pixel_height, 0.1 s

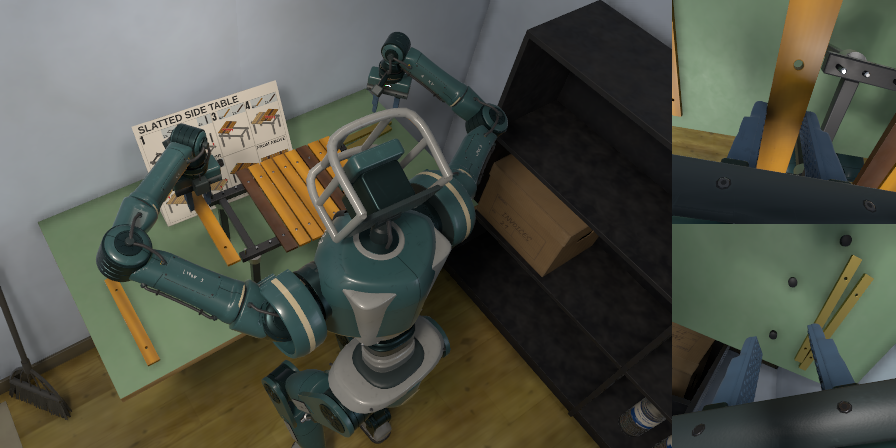R 216 1143 1224, 0 100 1, -96 0 26, 42. L -246 1144 876, -1 100 -1, 85 1 53, 31. Base. Camera 1416, 6 81 59, 100 -7 0

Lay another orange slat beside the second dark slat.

R383108273 L222191276501501499471 B500500500
